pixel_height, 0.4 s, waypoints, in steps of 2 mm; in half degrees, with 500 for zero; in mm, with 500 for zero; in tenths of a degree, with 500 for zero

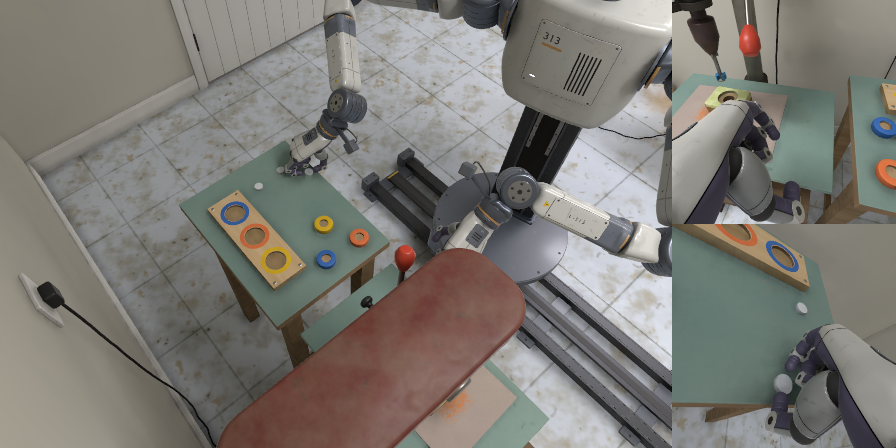R -100 1018 811, -4 100 -1, -96 -4 -27, 15, tips 17 26 106, 17 68 108, 6 44 74, -10 40 66, -22 39 60. L 171 921 517, -54 82 20, 35 0 94, 33, tips 15 -14 109, 16 -80 109, 6 -44 74, -10 -40 66, -22 -40 59. Base. Camera 1734, -2 84 54, 100 3 0

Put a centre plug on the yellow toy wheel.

R307172359500500500494t501504501i501495500m500500500r500500500l500500500 L428252406500500500501t501500500m500500500r500500500l500500500
